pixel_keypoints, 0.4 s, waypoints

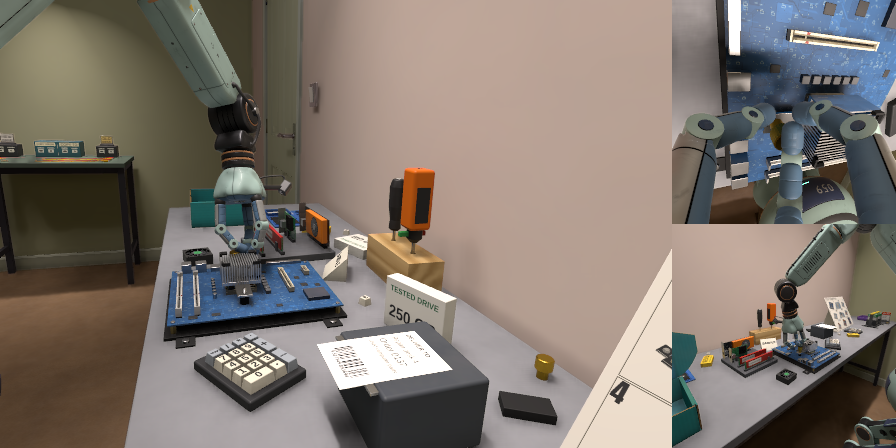R -167 47 746, 9 99 -7, -5 -7 -100, 12, tips 0 -17 147, 15 8 147, 1 7 140. Base. Camera 303, 4 -97 -25

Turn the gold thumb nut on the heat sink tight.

R399433493408531520396529460t500496500i503503500m435511508 B499500500
